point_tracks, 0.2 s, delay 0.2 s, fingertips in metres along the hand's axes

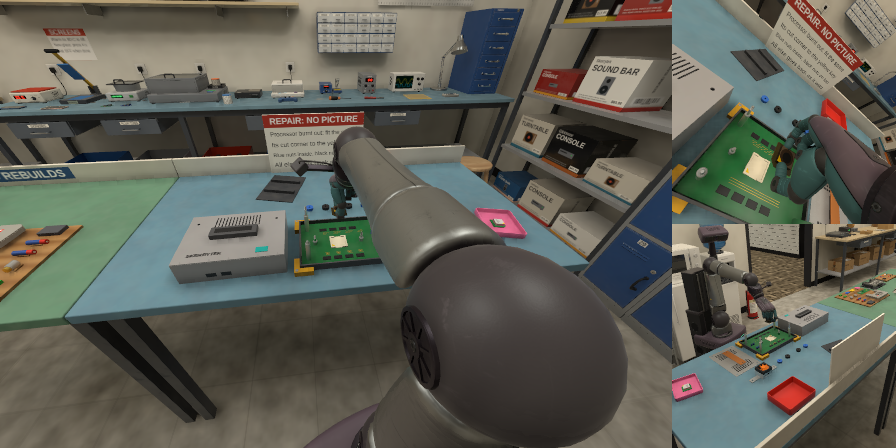R 6 -31 644, 0 80 61, -12 -60 79, 12, tips 18 28 107, 17 65 108, 6 45 63, -10 42 56, -22 42 51. Base. Head -24 37. Camera 1341, 0 -80 -60
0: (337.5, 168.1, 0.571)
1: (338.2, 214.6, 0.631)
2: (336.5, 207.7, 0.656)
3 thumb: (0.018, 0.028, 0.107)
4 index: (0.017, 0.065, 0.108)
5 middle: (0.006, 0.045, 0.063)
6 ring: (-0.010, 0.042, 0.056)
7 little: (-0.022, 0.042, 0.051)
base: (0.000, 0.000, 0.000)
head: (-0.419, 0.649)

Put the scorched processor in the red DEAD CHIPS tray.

0: (336.9, 168.2, 0.570)
1: (337.3, 213.3, 0.635)
2: (336.3, 209.0, 0.651)
3 thumb: (0.018, 0.034, 0.104)
4 index: (0.019, 0.058, 0.105)
6 ring: (-0.010, 0.041, 0.057)
7 little: (-0.021, 0.042, 0.051)
base: (0.004, -0.024, 0.000)
